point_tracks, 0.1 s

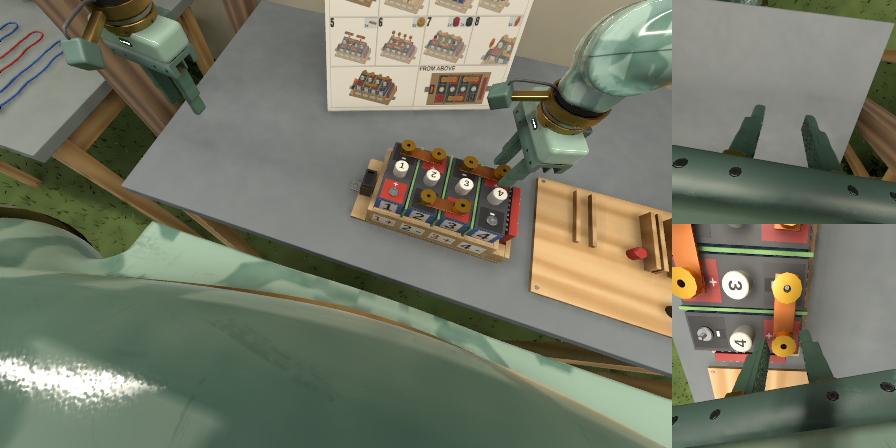R 291 -93 455, -1 38 93, 6 -92 38, 34. L -249 -204 433, 0 38 92, -89 -41 17, 42. Base. Head 19 68. Camera 497, 0 -38 -92
0: (559.7, 116.0, 0.344)
1: (507.4, 182.3, 0.445)
2: (501.7, 155.6, 0.465)
10: (130.8, 18.2, 0.322)
11: (168.0, 92.2, 0.439)
12: (198.4, 105.0, 0.428)
base: (0.000, 0.000, 0.000)
head: (0.329, 1.179)

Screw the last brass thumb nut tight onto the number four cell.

0: (559.5, 116.0, 0.344)
1: (507.6, 183.6, 0.444)
2: (501.2, 154.4, 0.466)
10: (130.9, 18.1, 0.322)
11: (168.0, 92.1, 0.439)
12: (198.4, 104.9, 0.428)
